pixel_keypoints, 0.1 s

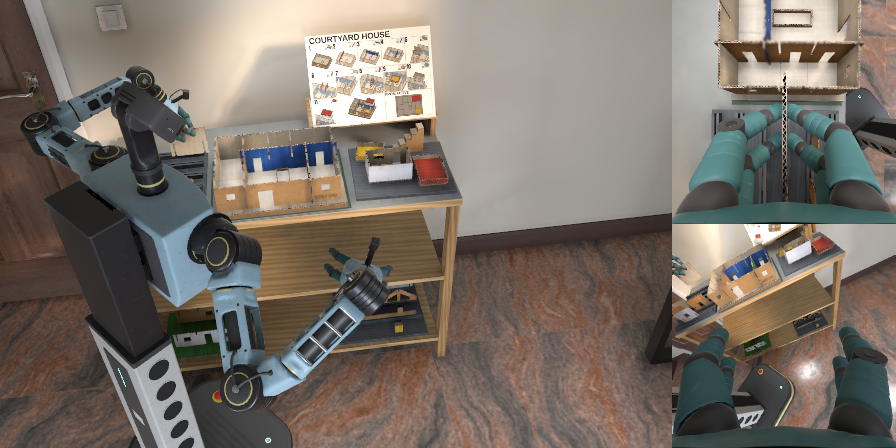R 50 98 1474, -3 -14 99, 95 30 7, 112, tips 19 -66 131, 19 66 131, -19 66 131, -19 -66 131. L -454 -274 2023, 47 63 62, 12 65 -75, 0, tips 19 7 130, 19 -6 130, -19 -5 131, -19 8 130. Base. Camera 1307, -4 -76 -65

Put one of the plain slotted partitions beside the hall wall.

R525582500493551500549577500i500500500m500500500 L351321507374366507375360507t500475484i500534473m500537470r500464473 B500500500
